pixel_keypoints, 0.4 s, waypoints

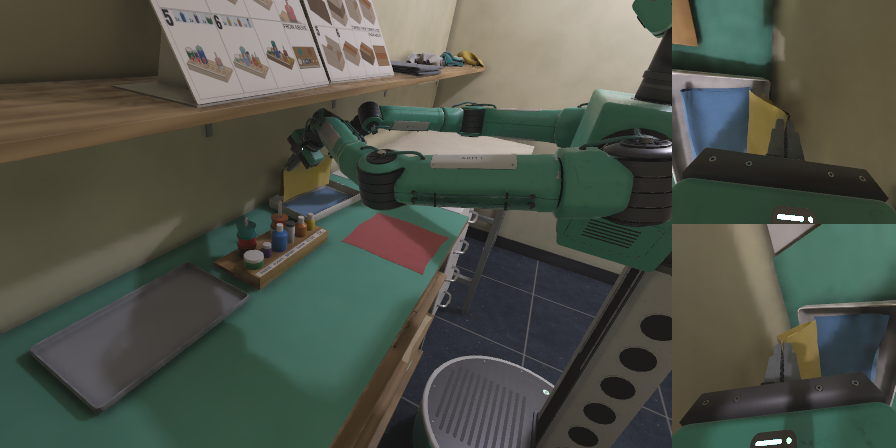R -12 -253 1300, -59 45 68, 54 84 -8, 2. L -146 -183 1141, -58 44 69, -54 -83 8, 2. Base. Camera 546, 10 -87 -48

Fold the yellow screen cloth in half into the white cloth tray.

R512363506492391506493395506 L469377507448408506451413507 B500500500
